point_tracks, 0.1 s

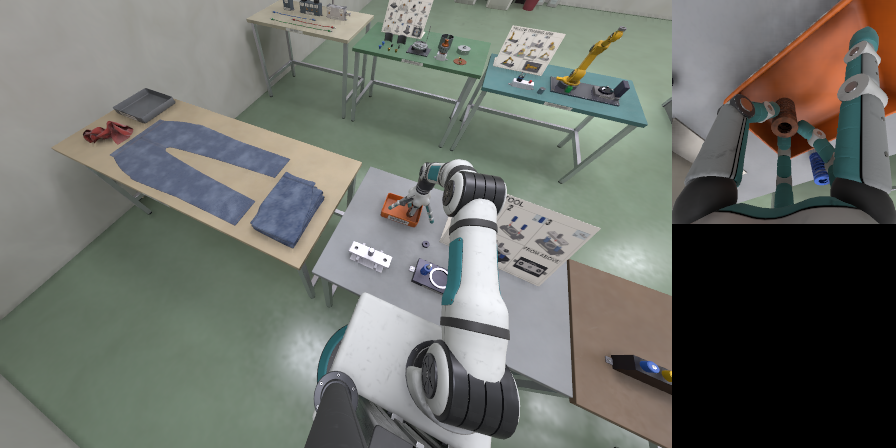R 366 -68 1077, 0 52 86, 39 -79 47, 30, tips 0 -22 146, 100 -33 140, 14 19 146, -13 19 147, -99 -32 141. Base. Camera 1790, 0 -51 -86
0: (419.2, 193.1, 0.974)
1: (409.9, 212.8, 1.065)
2: (412.4, 204.9, 1.089)
3: (0.000, -0.022, 0.146)
4: (0.100, -0.033, 0.140)
5: (0.014, 0.019, 0.146)
6: (-0.013, 0.019, 0.147)
7: (-0.099, -0.032, 0.141)
base: (0.000, 0.000, 0.000)

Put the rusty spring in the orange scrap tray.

0: (419.2, 193.2, 0.974)
1: (409.9, 213.0, 1.065)
2: (412.4, 204.9, 1.089)
3: (0.000, -0.023, 0.146)
5: (0.015, 0.020, 0.146)
6: (-0.014, 0.020, 0.147)
7: (-0.097, -0.032, 0.142)
